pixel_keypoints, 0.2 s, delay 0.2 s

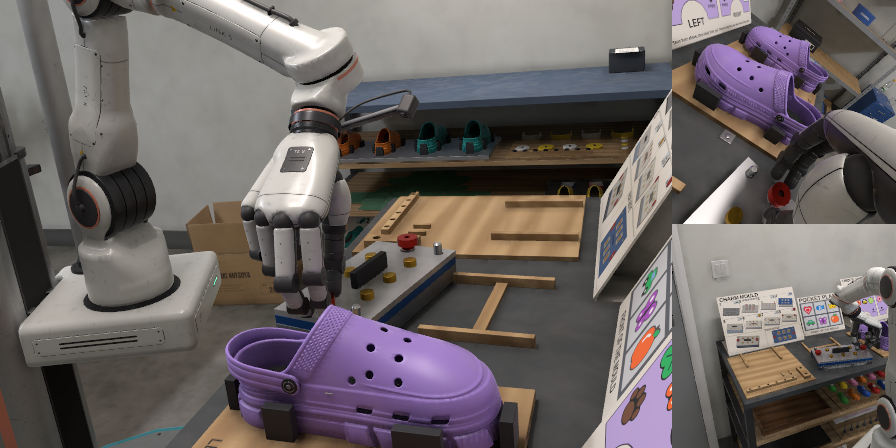R -15 85 887, 12 94 31, -38 34 -86, 34, tips 21 39 176, 34 94 178, 9 94 178, -14 57 94, -30 56 85. Base. Camera 1224, -11 -94 -31

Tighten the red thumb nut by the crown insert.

R474462500493591495480613506t500506500i500492500m500496500r500500500l500500499 B500500500
